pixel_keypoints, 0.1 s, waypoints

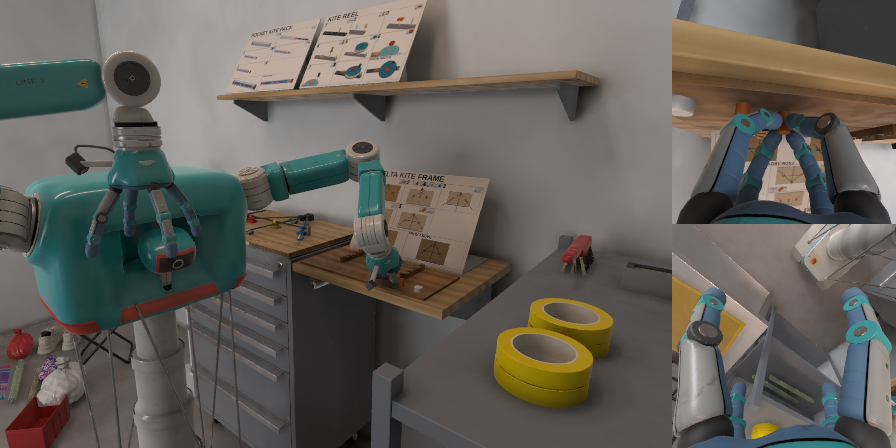R -266 21 601, 0 97 24, 70 -17 69, 126, tips 0 -73 123, 72 0 123, 0 72 123, -72 0 123. L 143 135 1135, 30 56 77, -87 50 -3, 10, tips 0 11 123, 12 0 123, 0 -12 123, -12 0 123. Base. Camera 431, 0 -97 -24

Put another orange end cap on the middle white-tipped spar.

R305392500258535500361506500t500500500m500500500 L542521493549559494556554493t500496498i494500497m500507496r507500497 B499500499
